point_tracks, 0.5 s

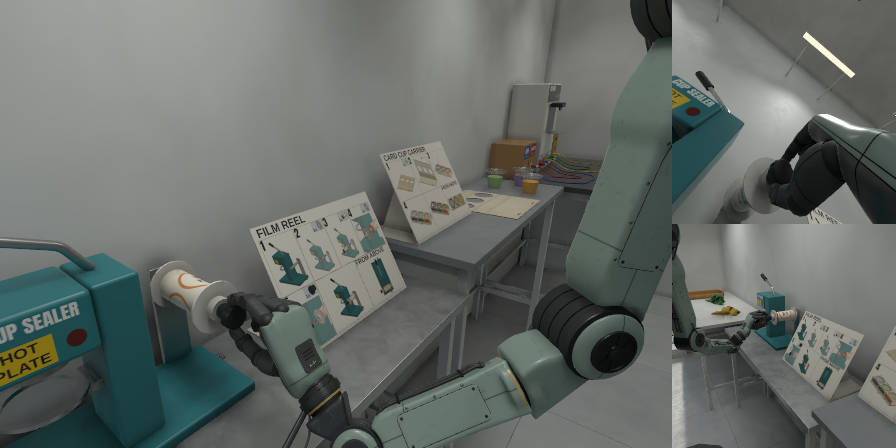R -158 149 628, -77 -19 61, 2 -96 -28, 19, tips 19 30 148, 20 84 149, 8 52 81, -14 49 72. Base. Camera 1297, -1 -95 -32
0: (288.6, 345.5, 0.555)
1: (236.4, 327.7, 0.634)
2: (235.1, 305.8, 0.623)
3: (0.019, 0.030, 0.148)
4: (0.020, 0.084, 0.149)
5: (0.008, 0.052, 0.081)
6: (-0.014, 0.049, 0.072)
base: (0.000, 0.000, 0.000)

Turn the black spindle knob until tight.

0: (288.1, 345.8, 0.554)
1: (230.6, 322.8, 0.622)
2: (241.0, 311.2, 0.634)
3: (0.021, 0.044, 0.145)
4: (0.022, 0.071, 0.147)
5: (0.008, 0.053, 0.077)
6: (-0.014, 0.051, 0.067)
